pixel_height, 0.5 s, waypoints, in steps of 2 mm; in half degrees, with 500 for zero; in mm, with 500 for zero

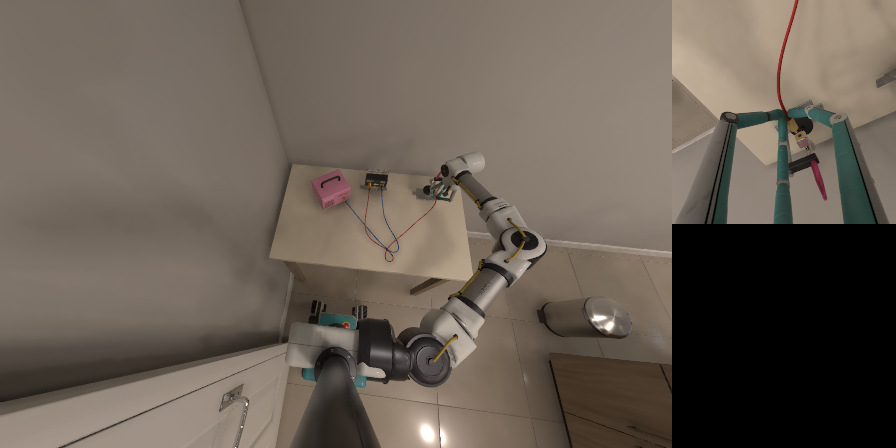R 498 948 599, 1 99 13, -42 -11 90, 2, tips 0 -5 198, 9 8 199, -5 0 197. Camera 1081, -1 90 43, 100 1 0

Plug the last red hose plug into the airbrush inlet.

R436195066497496501510t500514495i479486490m517493493
